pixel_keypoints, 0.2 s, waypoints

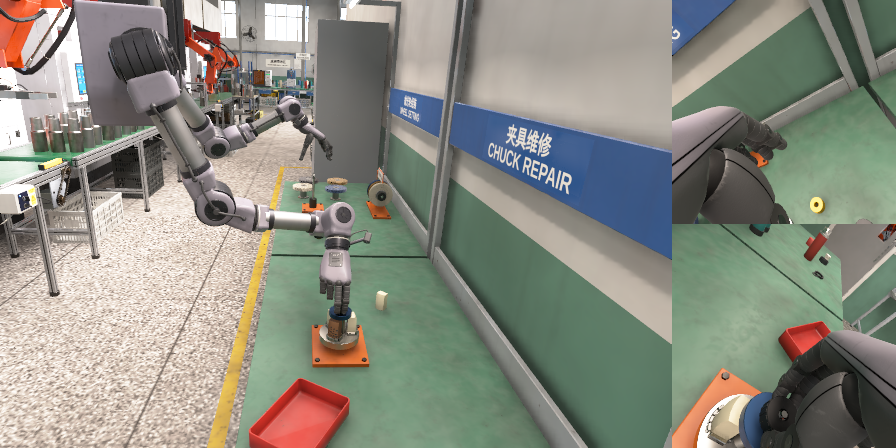R 12 204 1091, -5 94 34, 1 34 -94, 25, tips 16 27 124, 22 68 125, 5 66 125, -11 41 60, -27 37 55. L -82 -267 1728, -5 94 34, -95 6 -31, 96, tips 15 12 123, 26 -105 124, 5 -106 125, -16 -106 122, -40 -102 103. Base. Camera 685, 4 -94 -34

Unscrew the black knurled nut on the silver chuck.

R505554500501615492507622509t502524492i499487496m500488496r500501497l500501498 L480354500 B500500500
